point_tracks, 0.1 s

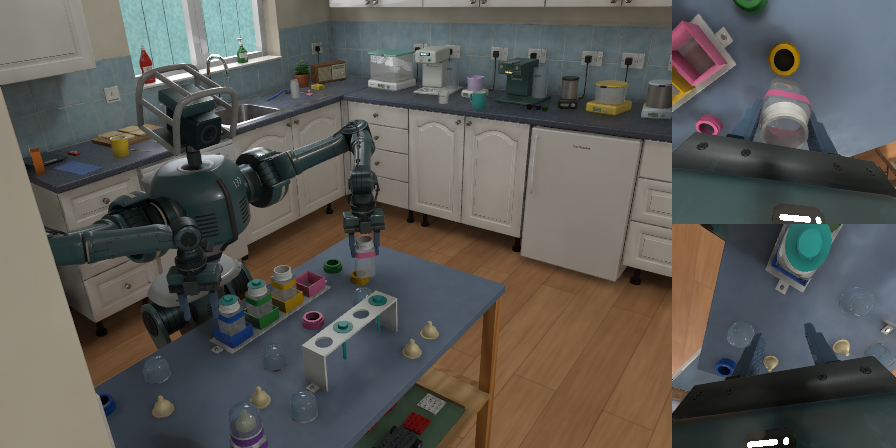R -315 209 1302, 6 90 42, 100 -7 0, 56. L 82 78 1576, 6 90 42, 99 -10 7, 55. Base. Camera 867, -6 -90 -42
0: (191.7, 267.9, 1.251)
1: (184.4, 313.5, 1.302)
2: (216.6, 311.3, 1.302)
10: (362.1, 211.9, 1.525)
11: (377.0, 249.2, 1.578)
12: (350.6, 251.9, 1.573)
base: (0.000, 0.000, 0.000)

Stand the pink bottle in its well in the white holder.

0: (178.6, 284.4, 1.219)
1: (171.4, 330.7, 1.269)
2: (204.5, 328.5, 1.269)
10: (347.4, 210.6, 1.524)
11: (361.5, 247.2, 1.583)
12: (337.2, 251.5, 1.568)
